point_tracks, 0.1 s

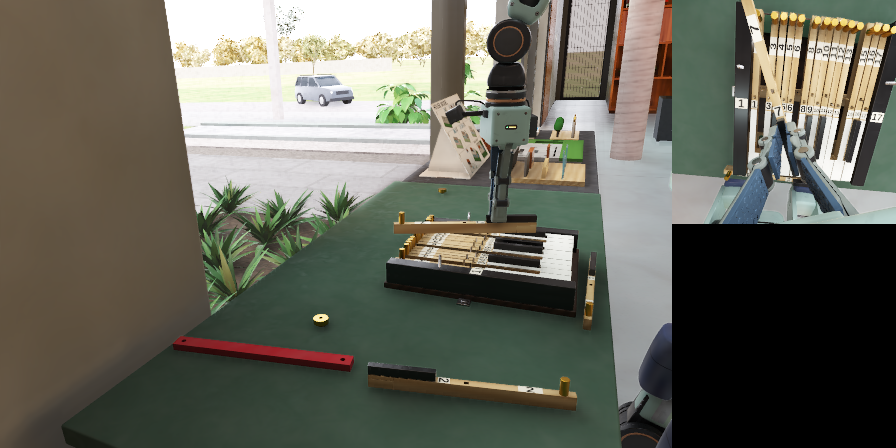R 288 -26 883, 4 94 33, 7 -33 94, 9. Base. Camera 405, -5 -94 -32
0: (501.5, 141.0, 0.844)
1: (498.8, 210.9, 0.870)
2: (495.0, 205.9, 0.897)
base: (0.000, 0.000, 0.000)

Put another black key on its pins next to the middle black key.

0: (509.2, 141.7, 0.853)
1: (504.5, 210.1, 0.883)
2: (504.7, 206.8, 0.901)
